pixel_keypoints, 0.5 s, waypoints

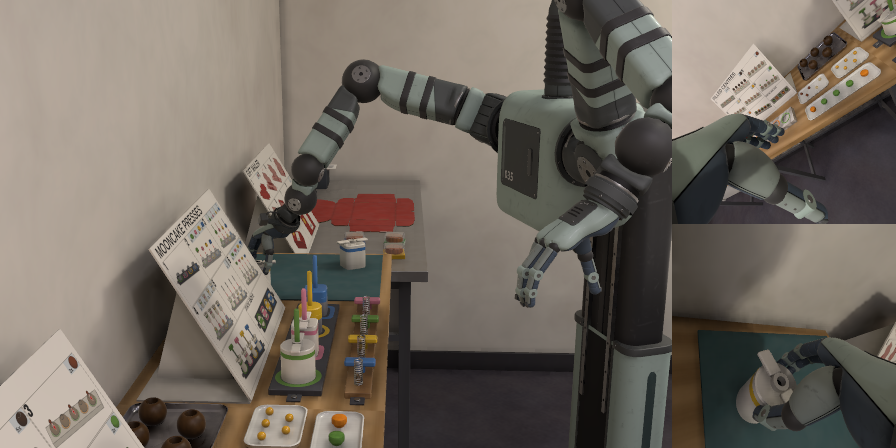R -174 95 1848, -18 97 13, -58 -21 79, 46, tips 13 10 105, 20 68 106, 5 68 105, -8 34 54. L 276 82 1013, 2 96 27, 97 -8 23, 81, tips 13 10 103, 18 -89 104, 3 -89 105, -11 -90 102. Base. Camera 625, -2 -96 -26

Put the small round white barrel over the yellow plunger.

R437464492435546495423539488t501518498i499491499m500490498r500500497 L726457500756592500683604500 B500500500
